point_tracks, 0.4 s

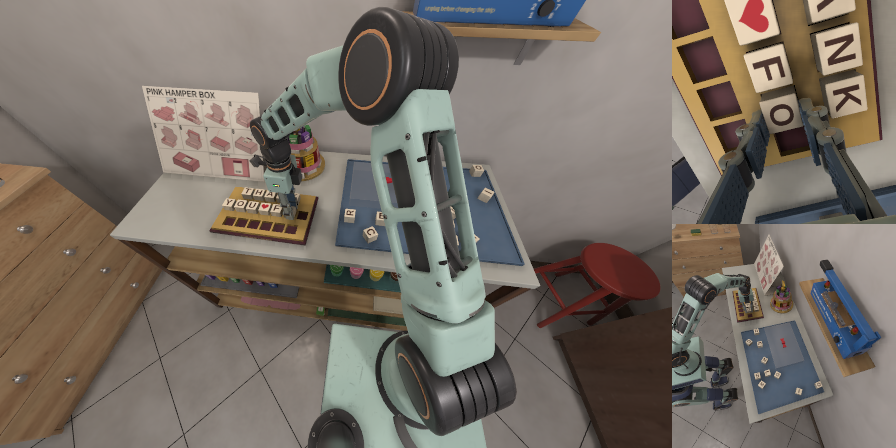R -147 -48 732, 0 59 81, 16 -80 58, 33. Base. Camera 1431, 0 -59 -81
0: (283.1, 181.0, 0.635)
1: (287.8, 214.5, 0.717)
2: (292.3, 202.2, 0.748)
base: (0.000, 0.000, 0.000)

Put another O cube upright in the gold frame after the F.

0: (283.1, 181.0, 0.637)
1: (287.4, 215.6, 0.715)
2: (292.7, 201.0, 0.752)
